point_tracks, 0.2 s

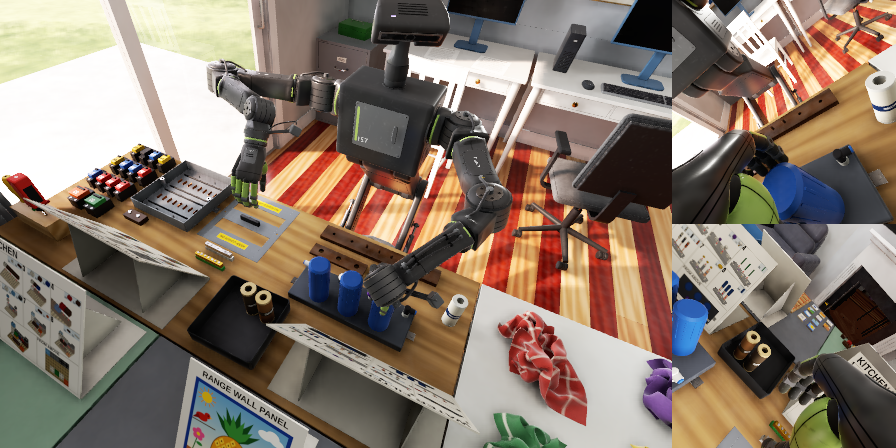R -215 -78 924, -6 69 72, -21 70 -68, 52, tips 15 13 124, 21 80 126, 4 81 125, -12 81 122, -28 83 109. L 127 184 842, -5 69 72, -30 68 -67, 67, tips 15 -6 124, 21 -87 126, 4 -88 126, -13 -88 121, -28 -89 109. Base. Camera 891, 5 -69 -72
0: (252.1, 158.7, 0.837)
1: (261.9, 186.5, 0.949)
2: (252.3, 203.2, 0.899)
3: (0.015, 0.013, 0.124)
4: (0.021, 0.080, 0.126)
5: (0.004, 0.081, 0.125)
6: (-0.012, 0.081, 0.122)
7: (-0.028, 0.083, 0.109)
10: (394.2, 267.7, 0.756)
11: (382.0, 310.7, 0.813)
12: (388.8, 282.3, 0.871)
13: (0.015, -0.006, 0.124)
14: (0.021, -0.087, 0.126)
15: (0.004, -0.088, 0.126)
16: (-0.013, -0.088, 0.121)
17: (-0.028, -0.089, 0.109)
base: (0.000, 0.000, 0.000)

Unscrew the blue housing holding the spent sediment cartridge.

0: (252.2, 158.7, 0.837)
1: (262.0, 186.5, 0.949)
2: (252.4, 203.3, 0.899)
10: (394.2, 267.7, 0.756)
11: (382.4, 309.0, 0.817)
12: (388.5, 283.7, 0.868)
13: (0.015, -0.012, 0.124)
14: (0.021, -0.083, 0.126)
15: (0.004, -0.083, 0.126)
16: (-0.013, -0.083, 0.121)
17: (-0.028, -0.086, 0.109)
